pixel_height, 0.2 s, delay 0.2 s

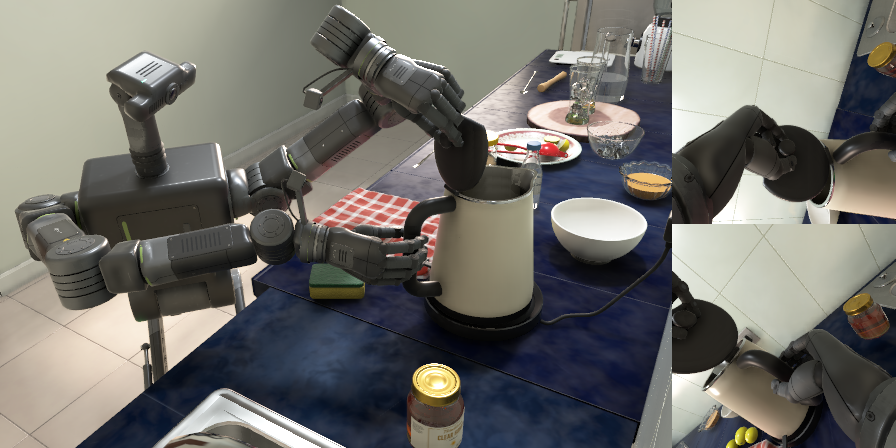R 97 482 784, 89 14 44, 45 0 -89, 22, tips 15 26 125, 21 62 126, 4 64 125, -12 64 122, -28 66 109. L 149 323 805, 62 78 6, -40 25 88, 12, tips 15 -26 124, 15 -63 126, 6 -43 74, -10 -40 66, -22 -39 60. Camera 654, -3 50 87, 100 5 0

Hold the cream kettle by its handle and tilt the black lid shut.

R413238172500500500483t500509498i500493498m500498500r500497499l500491500 L448137331500500500488t500492498i501511498m500500499r499500500l501500499
